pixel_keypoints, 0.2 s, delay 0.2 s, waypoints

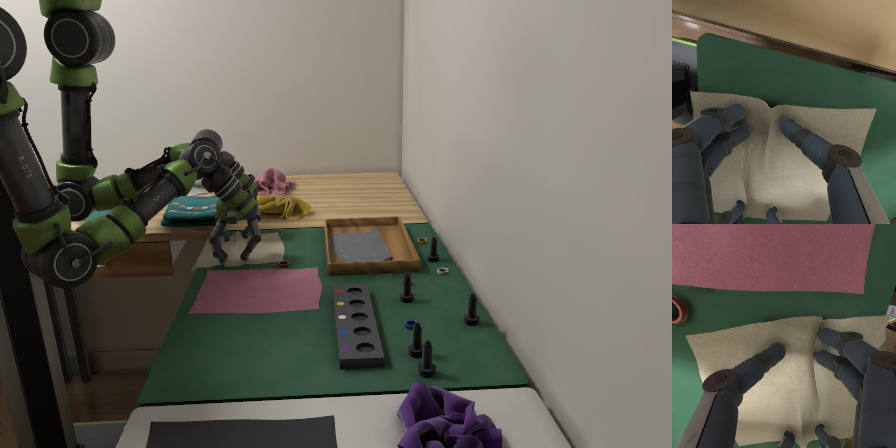R -219 69 1311, 2 94 33, -99 7 -12, 30, tips 0 -7 146, 12 41 146, -12 38 146. L -237 22 1449, 2 95 33, 98 -8 17, 31, tips 0 5 146, 12 -45 146, -12 -41 147. Base. Camera 509, -2 -94 -33

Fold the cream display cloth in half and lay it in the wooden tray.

R400471501414544500396545501t500502499i500497500m500498500 L403445500415512500399514501t500494497i500507500m500506500 B500500500
